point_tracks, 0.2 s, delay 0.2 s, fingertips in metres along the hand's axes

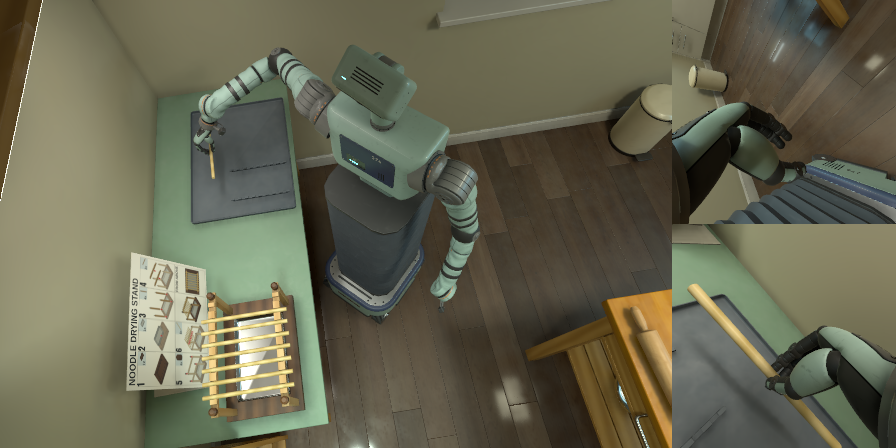R -485 -281 1632, 20 48 86, -93 36 1, 6, tips 14 29 105, 18 48 107, 4 47 106. L 437 271 1766, -29 21 93, -93 18 -33, 30, tips 13 -18 104, 17 -61 105, 3 -60 105. Base. Camera 2300, -6 -41 -91
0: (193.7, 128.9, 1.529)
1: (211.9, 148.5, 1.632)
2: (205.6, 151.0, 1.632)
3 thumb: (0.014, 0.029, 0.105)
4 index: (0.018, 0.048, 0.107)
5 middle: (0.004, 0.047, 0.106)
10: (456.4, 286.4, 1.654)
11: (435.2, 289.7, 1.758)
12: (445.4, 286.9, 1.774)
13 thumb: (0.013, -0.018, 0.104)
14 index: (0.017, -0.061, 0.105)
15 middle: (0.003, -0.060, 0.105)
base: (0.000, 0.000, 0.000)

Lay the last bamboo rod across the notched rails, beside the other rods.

0: (192.4, 145.3, 1.454)
1: (213.2, 165.3, 1.552)
2: (208.5, 168.2, 1.551)
3 thumb: (0.015, 0.042, 0.101)
4 index: (0.018, 0.041, 0.104)
5 middle: (0.004, 0.042, 0.104)
10: (456.4, 286.4, 1.654)
11: (435.2, 289.7, 1.758)
12: (445.3, 286.9, 1.774)
